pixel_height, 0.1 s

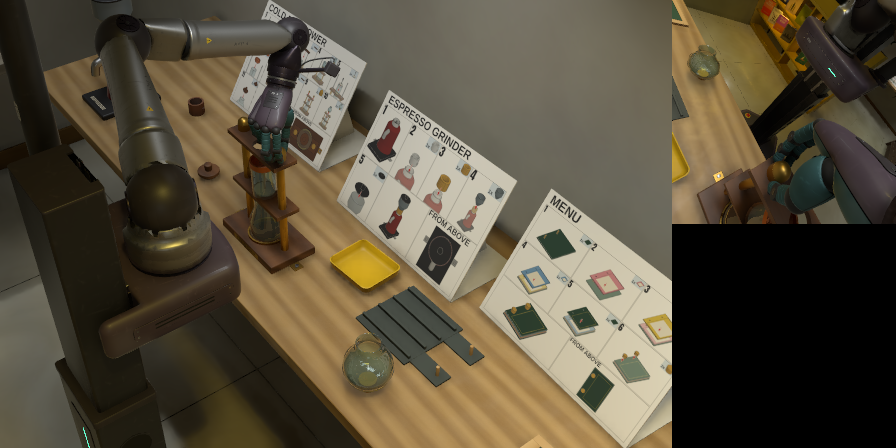R -119 1087 1480, 1 100 0, -37 0 -93, 23, tips 16 25 125, 24 62 126, 6 63 126, -10 43 56, -22 42 51. Base. Camera 1377, 0 65 76, 100 0 0

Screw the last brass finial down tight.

R278152290500500500512t500495500i499509500m500507500r500498504l500499503 B500500500
